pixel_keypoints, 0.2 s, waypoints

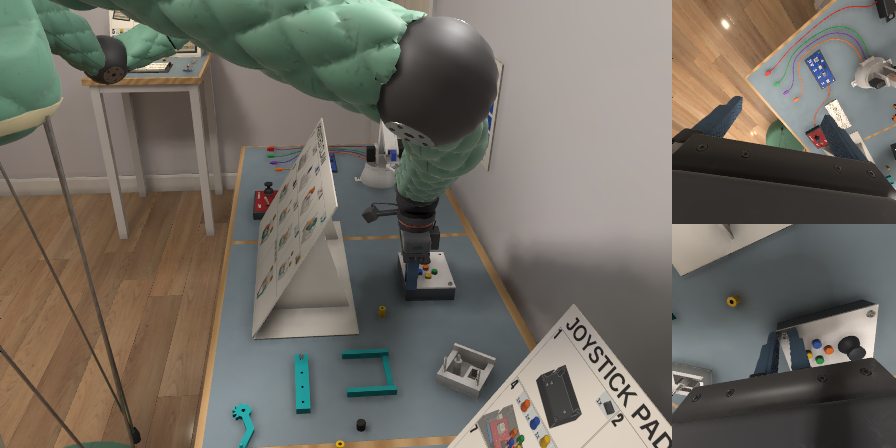R 145 108 1150, -1 87 49, 3 -49 87, 15. L -149 -486 1645, 0 86 50, 70 36 -62, 110. Base. Camera 1503, 0 -87 -49

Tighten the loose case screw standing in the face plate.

R578501499578586503570575497 L443169499461243499431231499 B500500500
